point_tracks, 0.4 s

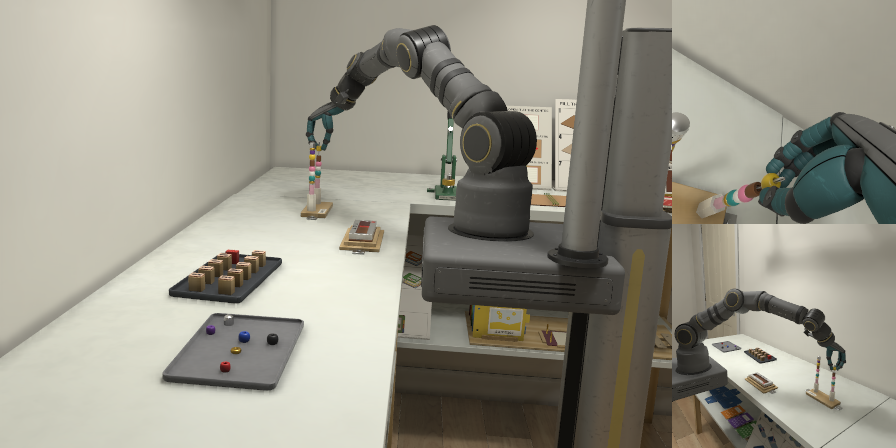R -39 -193 1758, -3 97 23, -85 -15 50, 9, tips 12 29 104, 20 52 105, 6 50 105. Base. Camera 1174, 3 -97 -23
0: (320.4, 95.2, 1.730)
1: (324.1, 145.1, 1.751)
2: (314.1, 144.1, 1.765)
3: (0.012, 0.029, 0.104)
4: (0.020, 0.052, 0.105)
5: (0.006, 0.050, 0.105)
base: (0.000, 0.000, 0.000)

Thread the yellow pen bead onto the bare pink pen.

0: (320.4, 99.7, 1.733)
1: (322.5, 149.4, 1.756)
2: (315.7, 148.6, 1.766)
3: (0.013, 0.033, 0.103)
4: (0.019, 0.051, 0.105)
5: (0.006, 0.049, 0.104)
